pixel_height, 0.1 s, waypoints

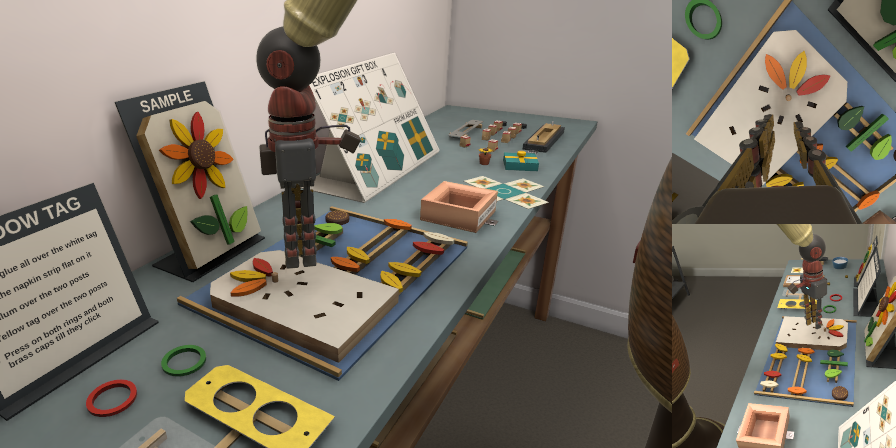R -66 375 698, -1 100 1, -15 -1 99, 29. Camera 465, -1 43 90, 100 3 0

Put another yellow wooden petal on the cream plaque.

R338240090499531499500
